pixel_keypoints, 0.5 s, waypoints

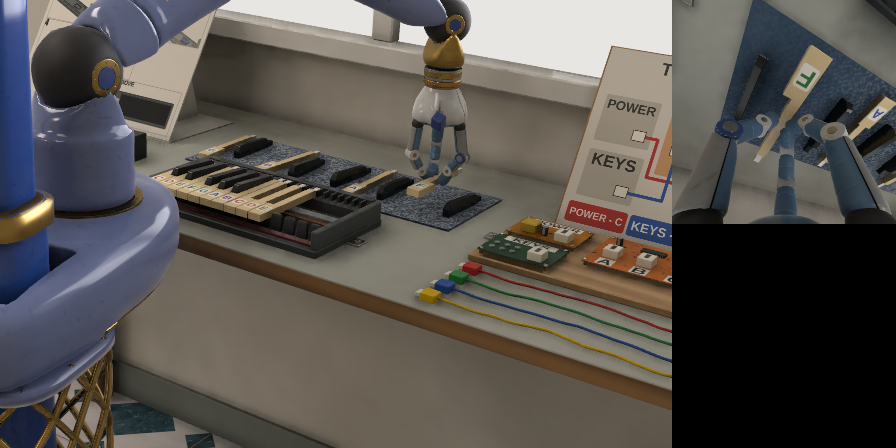R 161 -80 1818, -4 93 36, -80 -25 54, 6, tips 0 -15 146, 6 7 143, -5 7 143. Base. Camera 611, 5 -93 -35

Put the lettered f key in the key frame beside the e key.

R559290470560406467543399468t500524486i480485483m519485484 B500500500
